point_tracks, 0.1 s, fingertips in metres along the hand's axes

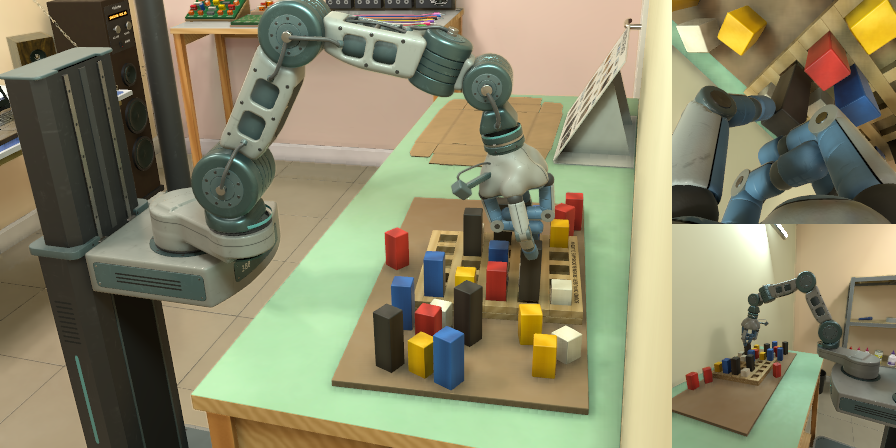R 301 27 1203, 32 88 35, 23 -42 88, 28, tips 0 -24 158, -16 0 128, 0 23 158, 22 0 96. Base. Camera 1536, -7 -90 -42
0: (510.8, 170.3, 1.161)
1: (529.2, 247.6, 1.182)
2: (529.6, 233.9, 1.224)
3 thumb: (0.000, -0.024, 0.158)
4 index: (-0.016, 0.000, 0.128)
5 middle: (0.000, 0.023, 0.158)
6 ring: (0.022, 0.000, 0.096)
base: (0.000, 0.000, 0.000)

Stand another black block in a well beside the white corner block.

0: (508.8, 169.3, 1.161)
1: (527.9, 244.5, 1.187)
2: (528.4, 235.1, 1.216)
3 thumb: (0.000, -0.021, 0.156)
4 index: (-0.019, 0.000, 0.125)
5 middle: (0.000, 0.016, 0.155)
6 ring: (0.023, 0.000, 0.099)
